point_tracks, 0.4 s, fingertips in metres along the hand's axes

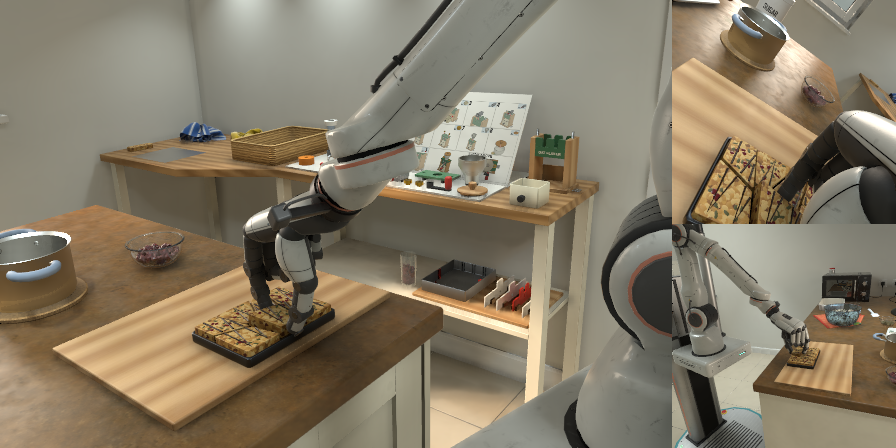R -76 117 834, -4 91 41, -67 -33 67, 25, tips 21 34 176, 21 98 178, 9 64 89, -14 61 79, -31 59 72. Base. Camera 430, -5 -94 -32
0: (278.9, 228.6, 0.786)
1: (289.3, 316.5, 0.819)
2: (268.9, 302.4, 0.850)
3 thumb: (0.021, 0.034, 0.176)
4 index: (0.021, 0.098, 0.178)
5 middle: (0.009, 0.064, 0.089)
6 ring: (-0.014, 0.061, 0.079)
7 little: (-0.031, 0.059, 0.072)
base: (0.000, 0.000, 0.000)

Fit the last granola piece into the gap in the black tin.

0: (279.3, 230.1, 0.787)
1: (290.0, 318.1, 0.820)
2: (269.1, 303.6, 0.851)
3 thumb: (0.021, 0.033, 0.176)
4 index: (0.021, 0.099, 0.178)
6 ring: (-0.015, 0.062, 0.079)
7 little: (-0.030, 0.059, 0.072)
